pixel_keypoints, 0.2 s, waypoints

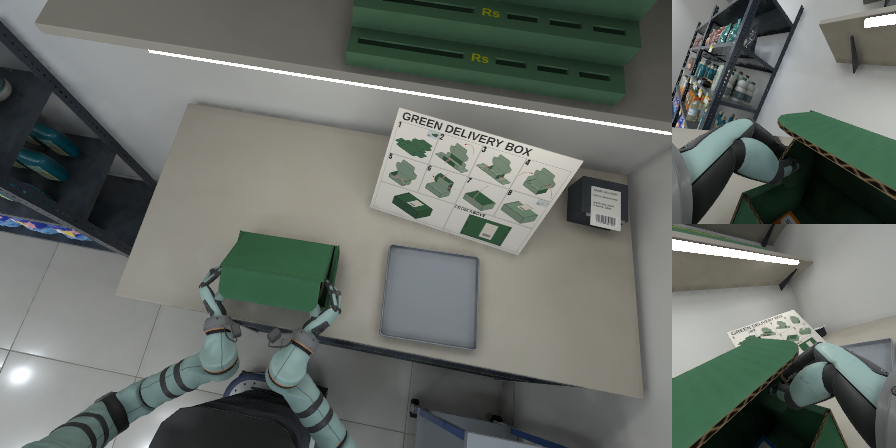R -28 142 896, -8 -82 56, 97 -19 -14, 0, tips 16 35 103, 17 46 106, 3 43 103. L -255 108 920, 43 -73 53, 85 53 3, 0, tips 18 -34 104, 18 -45 106, 7 -44 105. Base. Camera 1861, 1 -34 -94

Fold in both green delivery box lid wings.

R490669513482595512490593513t503532479i497470481m501494496 L363629503398570504389562504t499466478i495533480m498512493 B500500500
